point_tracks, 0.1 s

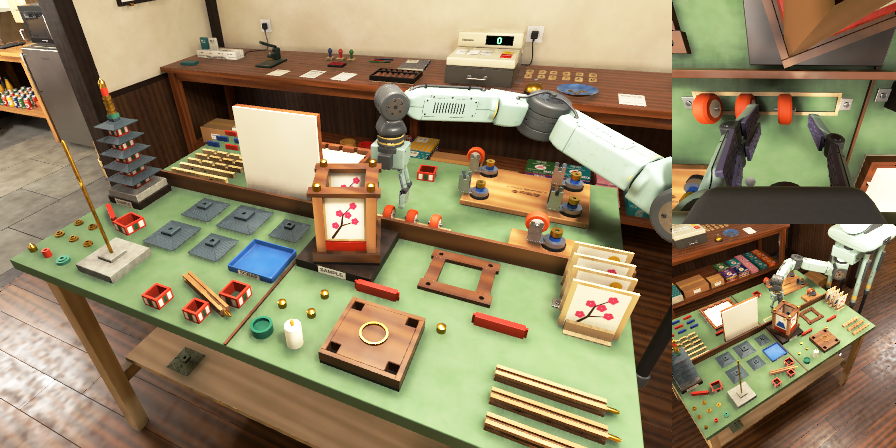R 138 -71 1093, 6 82 57, -90 -20 38, 62. Base. Camera 642, -5 -83 -56
0: (389.5, 152.5, 1.025)
1: (404.1, 198.1, 1.077)
2: (373.8, 192.4, 1.108)
base: (0.000, 0.000, 0.000)

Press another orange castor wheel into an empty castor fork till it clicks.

0: (389.7, 152.4, 1.025)
1: (404.2, 198.0, 1.077)
2: (373.9, 192.3, 1.108)
